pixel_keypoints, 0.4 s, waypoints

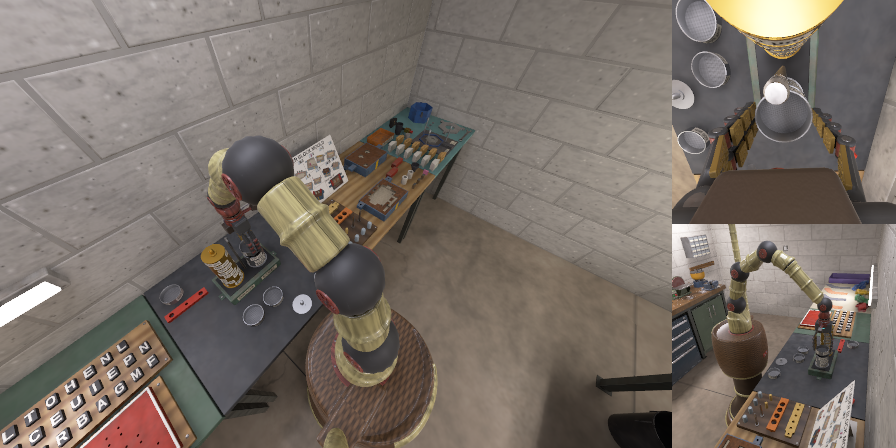R -359 82 923, 0 62 78, -77 -50 40, 79. Base. Camera 961, 0 -62 -79

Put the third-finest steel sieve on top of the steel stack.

R404506514420540516407523510 B500500500
